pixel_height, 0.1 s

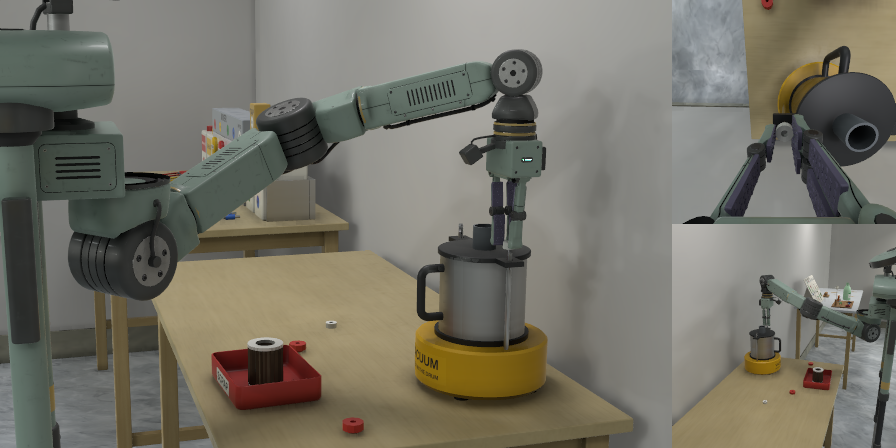R 267 289 1451, 0 100 0, -30 0 95, 20. Base. Camera 557, 0 19 98, 100 0 0

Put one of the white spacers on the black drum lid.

R509238262500500500494 B500500500
